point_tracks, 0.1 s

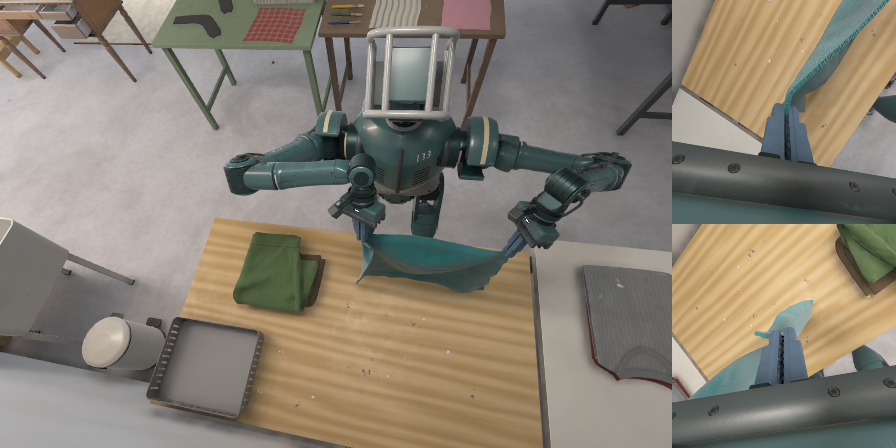R 70 33 911, 5 75 67, -77 -39 50, 3. L 434 68 845, -21 70 68, -9 -70 70, 3. Base. Camera 2035, -11 -43 -90
0: (361.2, 200.1, 0.832)
1: (364.6, 237.0, 0.906)
2: (357.6, 233.4, 0.917)
10: (538.4, 215.8, 0.764)
11: (506.6, 246.9, 0.853)
12: (510.7, 253.7, 0.837)
base: (0.000, 0.000, 0.000)

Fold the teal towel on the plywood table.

0: (361.2, 200.0, 0.832)
1: (364.5, 236.9, 0.906)
2: (357.7, 233.4, 0.917)
10: (538.5, 215.7, 0.764)
11: (506.8, 247.2, 0.852)
12: (510.5, 253.3, 0.838)
